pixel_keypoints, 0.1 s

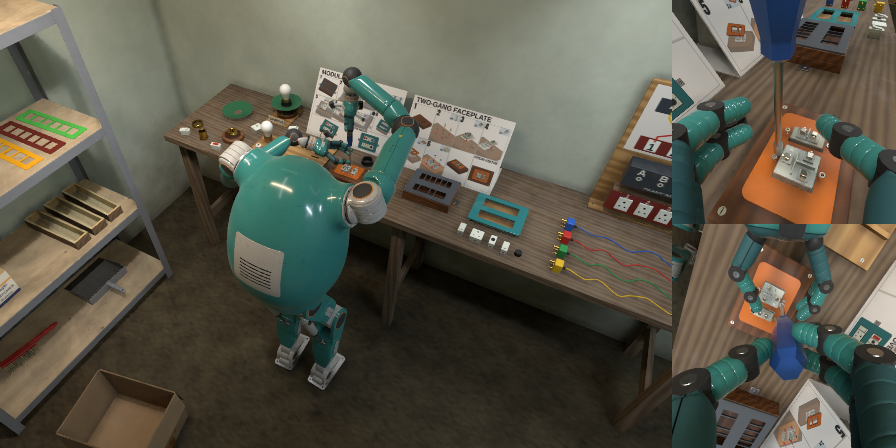R 53 -370 1882, -2 66 75, -2 -75 66, 14, tips 0 -16 145, 12 14 146, -12 16 146. L 49 -280 1974, 94 31 17, -12 73 -67, 49, tips 0 34 145, 12 -33 146, -12 -32 146. Base. Camera 2171, 0 -68 -73

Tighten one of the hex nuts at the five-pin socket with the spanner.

R514321501513361503511357497t500512496i500495498m500488495 L484384500510405502512391498t500500500i500500500m500500500 B500500500
